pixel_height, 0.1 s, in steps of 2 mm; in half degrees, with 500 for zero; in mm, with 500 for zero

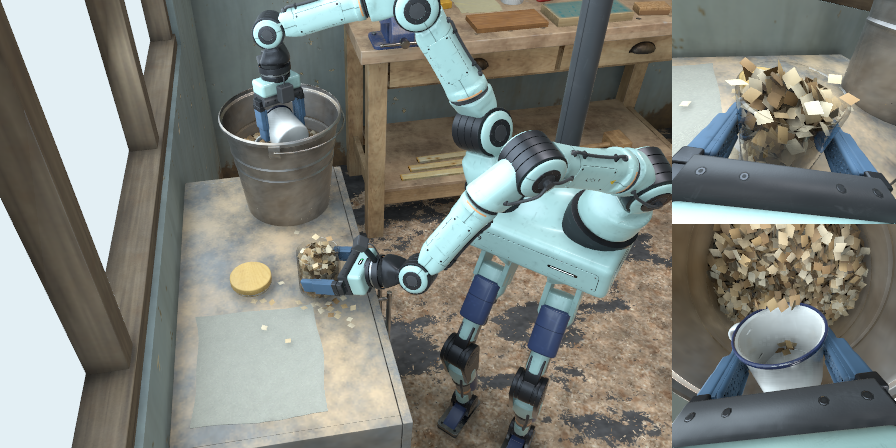R -142 715 1191, 4 100 -8, 82 1 57, 81. L -64 895 918, -89 28 36, 38 0 93, 91. Camera 1748, -2 64 77, 100 3 0

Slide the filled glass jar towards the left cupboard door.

R280107542499500505490 L317268426500500500490
